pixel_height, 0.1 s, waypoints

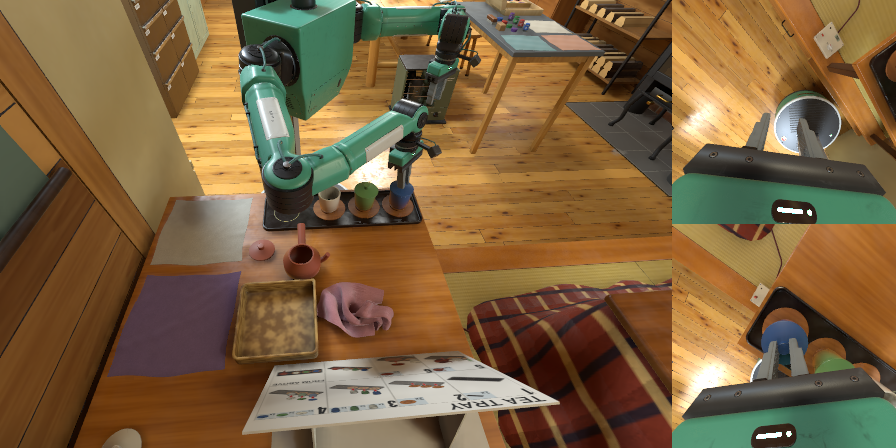R 217 611 690, 11 99 -9, -65 0 -76, 16. L 348 506 1006, 0 100 0, -71 0 -70, 40. Base. Camera 725, 2 76 65, 100 -2 0

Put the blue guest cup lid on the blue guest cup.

R402181113500500500494 L433097219500501500500 B500500500
